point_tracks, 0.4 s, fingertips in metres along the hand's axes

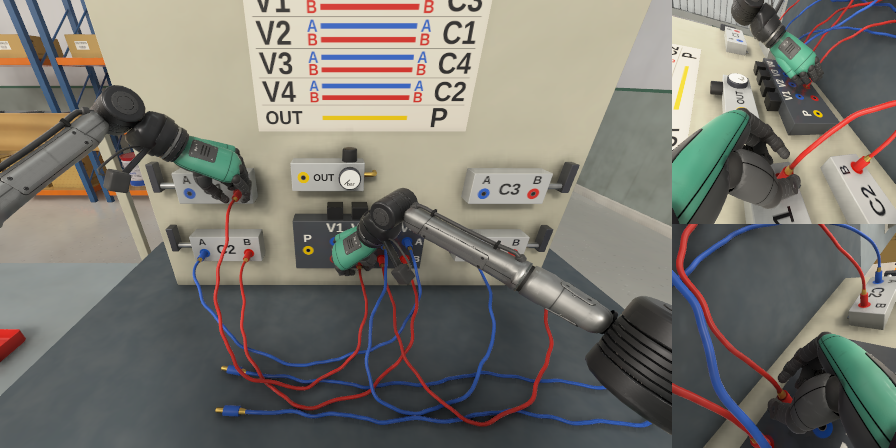R 52 102 634, 27 42 86, -94 30 15, 11, tips 15 28 124, 16 65 125, 6 44 74, -10 40 66, -21 39 60. L -202 -51 562, 0 47 88, -100 -1 0, 11, tips 15 -29 125, 15 -65 125, 6 -44 74, -10 -41 66, -21 -39 60. Base. Head 0 22. Camera 501, 0 -89 -46
0: (345.2, 250.3, 0.531)
1: (364.8, 266.6, 0.632)
2: (351.7, 270.4, 0.637)
3 thumb: (0.015, 0.028, 0.124)
4 index: (0.016, 0.065, 0.125)
5 middle: (0.006, 0.044, 0.074)
6 ring: (-0.010, 0.040, 0.066)
7 little: (-0.021, 0.039, 0.060)
10: (209.4, 155.9, 0.456)
11: (225.0, 197.0, 0.562)
12: (240.7, 197.1, 0.562)
13 thumb: (0.015, -0.029, 0.125)
14 index: (0.015, -0.065, 0.125)
15 middle: (0.006, -0.044, 0.074)
16 ring: (-0.010, -0.041, 0.066)
17 little: (-0.021, -0.039, 0.060)
base: (0.000, 0.000, 0.000)
head: (0.002, 0.383)

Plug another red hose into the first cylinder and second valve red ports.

0: (345.1, 247.9, 0.531)
1: (362.5, 265.6, 0.632)
2: (354.0, 268.1, 0.635)
3 thumb: (0.015, 0.036, 0.124)
4 index: (0.016, 0.057, 0.125)
10: (209.4, 156.0, 0.456)
11: (225.0, 197.1, 0.562)
12: (240.6, 197.2, 0.562)
13 thumb: (0.015, -0.028, 0.124)
14 index: (0.015, -0.066, 0.125)
